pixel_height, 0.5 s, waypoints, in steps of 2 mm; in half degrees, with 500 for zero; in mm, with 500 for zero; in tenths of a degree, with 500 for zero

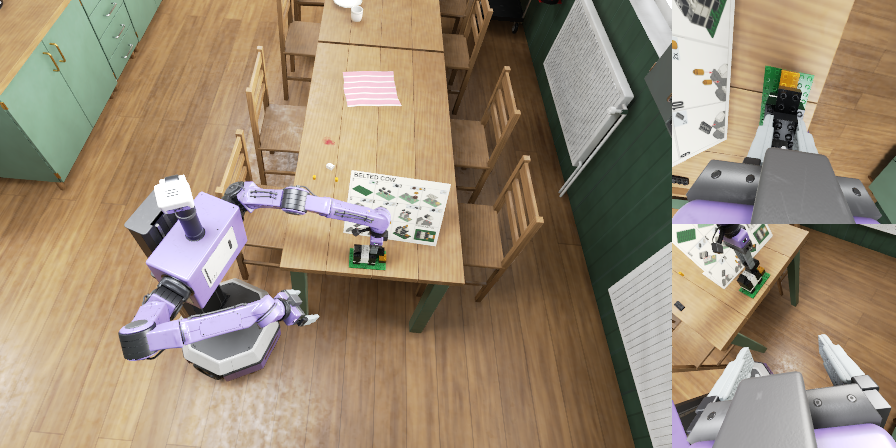R -49 1339 552, 51 76 40, 61 0 -79, 94. L 220 1570 914, 0 100 0, -7 0 -100, 30. Base. Camera 2431, 3 84 55, 100 -4 0

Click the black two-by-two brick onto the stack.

R304305546 L372248423500500500470 B500500500
